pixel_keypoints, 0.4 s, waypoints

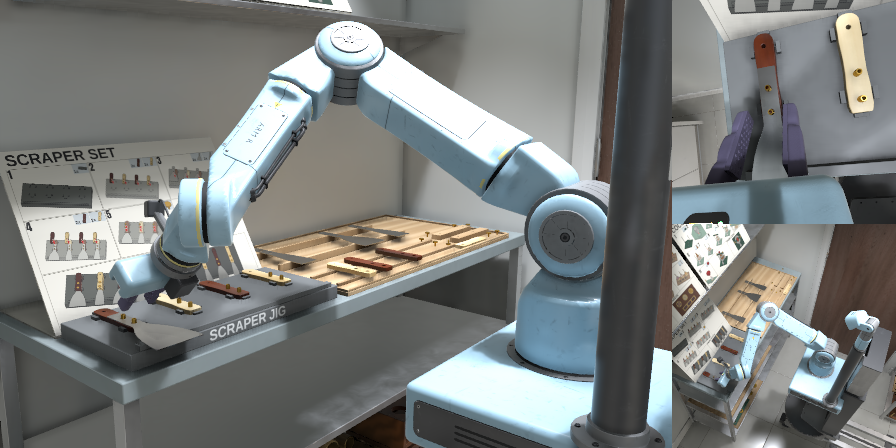R -266 102 946, -54 60 59, 64 -16 75, 32. Base. Camera 363, 0 -98 -20

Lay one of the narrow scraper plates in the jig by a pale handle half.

R435492630387564623411554618 B500500500
